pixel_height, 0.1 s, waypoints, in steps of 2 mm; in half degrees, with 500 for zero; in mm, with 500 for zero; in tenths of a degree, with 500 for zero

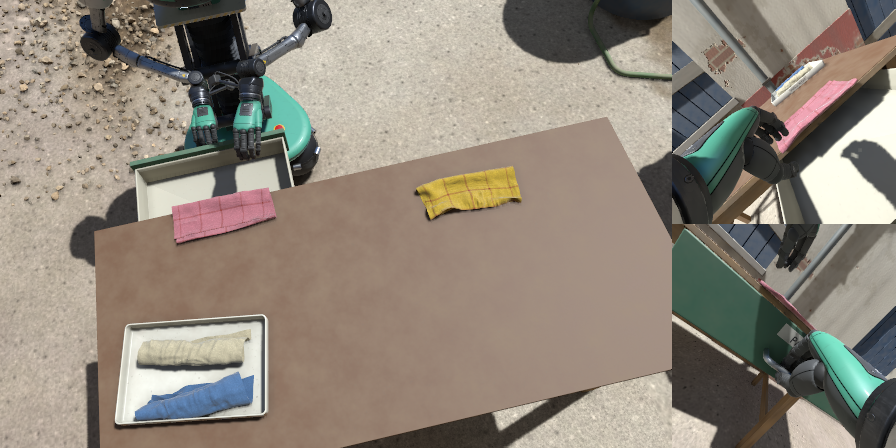R -487 1454 951, 10 78 -62, 20 -63 -75, 0, tips 15 40 123, 17 52 125, 4 50 125, -13 55 121, -29 52 110. L -344 1285 830, -4 89 -45, 7 45 89, 44, tips 15 -17 125, 21 -76 125, 4 -76 125, -13 -77 121, -27 -78 109. Base. Camera 2154, -6 91 42, 100 7 0

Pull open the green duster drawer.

R215143351502501499500t503525488i502485494m501494497r501497499l502497499 L245149435501500500499t500500500i500500500m500500500r500500500l500500500 B500500500
